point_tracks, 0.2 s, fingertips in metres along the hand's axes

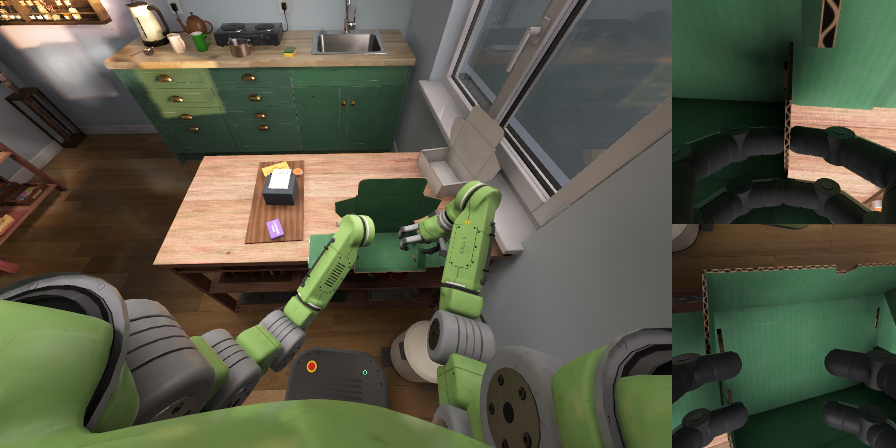R 244 71 720, -33 49 80, -94 -17 -28, 48, tips 18 -32 130, 18 32 130, -18 31 131, -18 -32 131. L 60 17 808, 4 0 100, -100 4 4, 0, tips 19 8 130, 18 -6 129, -18 -5 129, -18 5 130. Base. Camera 1520, 0 -57 -82
0: (436.9, 227.3, 0.624)
1: (419.8, 246.7, 0.730)
2: (401.8, 243.6, 0.711)
3 thumb: (0.018, -0.032, 0.130)
4 index: (0.018, 0.032, 0.130)
5 middle: (-0.018, 0.031, 0.131)
6 ring: (-0.018, -0.032, 0.131)
10: (353.0, 228.7, 0.688)
11: (348.8, 227.8, 0.808)
12: (354.4, 227.6, 0.808)
13 thumb: (0.019, 0.008, 0.130)
14 index: (0.018, -0.006, 0.129)
15 middle: (-0.018, -0.005, 0.129)
16 ring: (-0.018, 0.005, 0.130)
base: (0.000, 0.000, 0.000)

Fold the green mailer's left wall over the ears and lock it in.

0: (434.8, 227.8, 0.638)
1: (418.4, 246.2, 0.745)
2: (400.8, 244.2, 0.724)
5 middle: (-0.018, 0.032, 0.131)
10: (352.4, 229.5, 0.694)
11: (348.3, 228.7, 0.814)
12: (353.8, 228.5, 0.814)
13 thumb: (0.018, -0.007, 0.119)
14 index: (0.018, 0.016, 0.114)
15 middle: (-0.018, 0.016, 0.114)
16 ring: (-0.018, -0.016, 0.114)
